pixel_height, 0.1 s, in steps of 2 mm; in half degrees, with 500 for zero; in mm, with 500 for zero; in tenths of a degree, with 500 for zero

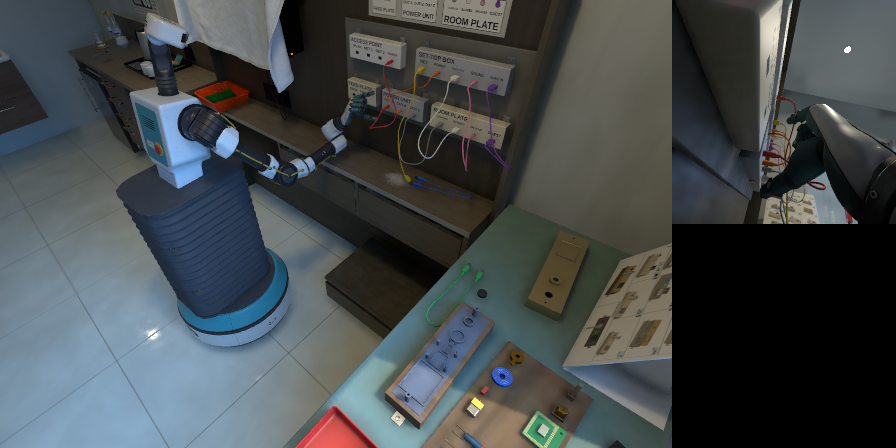R 100 648 1354, 94 -8 -32, -13 -98 -13, 72, tips 15 -12 123, 15 106 124, 7 44 74, -10 40 66, -21 39 60. Base. Camera 1643, -5 68 73, 100 7 0

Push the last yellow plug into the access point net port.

R371111489502508514476t500518502i500482502m500499499r500500500l500500500 B500500500
